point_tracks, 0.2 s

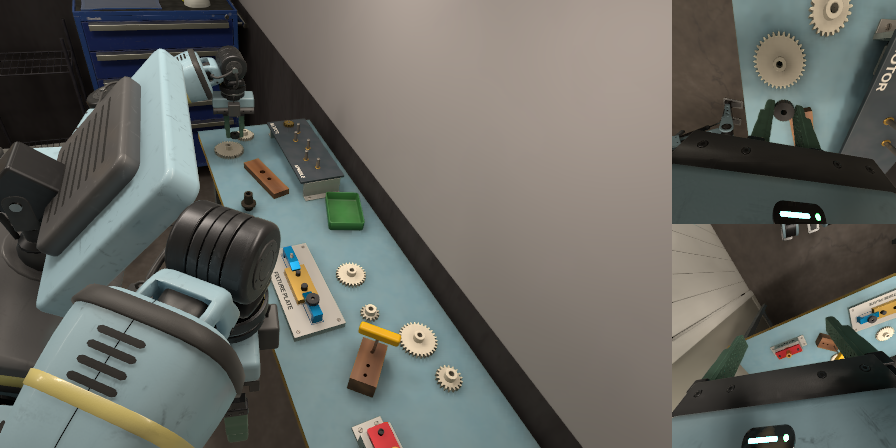R -113 175 487, -11 73 67, -19 -68 71, 110. L -297 -268 1259, -12 72 68, 96 -8 25, 27. Base. Camera 777, 11 -73 -67
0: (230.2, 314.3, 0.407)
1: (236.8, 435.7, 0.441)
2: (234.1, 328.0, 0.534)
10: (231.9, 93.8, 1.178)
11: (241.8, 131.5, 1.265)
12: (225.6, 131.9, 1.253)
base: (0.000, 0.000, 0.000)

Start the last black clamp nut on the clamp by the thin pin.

0: (230.2, 314.5, 0.407)
1: (236.9, 435.8, 0.441)
2: (234.2, 328.1, 0.533)
10: (237.4, 103.3, 1.144)
11: (242.5, 141.7, 1.228)
12: (235.3, 142.0, 1.223)
